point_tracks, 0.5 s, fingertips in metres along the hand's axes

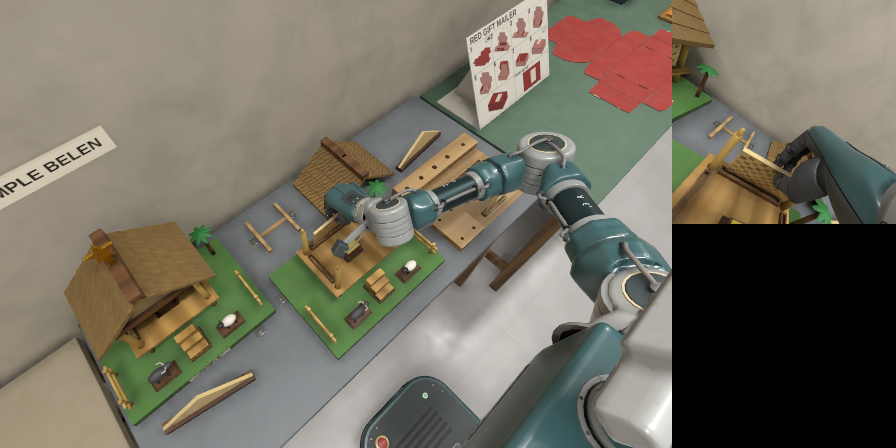R -1 -20 851, -13 29 95, -61 -77 16, 1, tips 15 37 124, 25 52 126, 6 54 124, -10 40 60, -20 38 55. Base. Camera 897, -2 -51 -86
0: (342.2, 195.9, 0.738)
1: (337.3, 218.1, 0.850)
2: (331.7, 211.2, 0.853)
3 thumb: (0.015, 0.037, 0.124)
4 index: (0.025, 0.052, 0.126)
5 middle: (0.006, 0.054, 0.124)
6 ring: (-0.010, 0.040, 0.060)
7 little: (-0.020, 0.038, 0.055)
base: (0.000, 0.000, 0.000)

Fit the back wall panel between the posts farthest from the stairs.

0: (343.9, 198.3, 0.741)
1: (337.6, 219.2, 0.854)
2: (332.4, 212.4, 0.856)
3 thumb: (0.017, 0.053, 0.119)
4 index: (0.022, 0.044, 0.123)
5 middle: (0.006, 0.048, 0.122)
6 ring: (-0.010, 0.040, 0.059)
7 little: (-0.020, 0.039, 0.054)
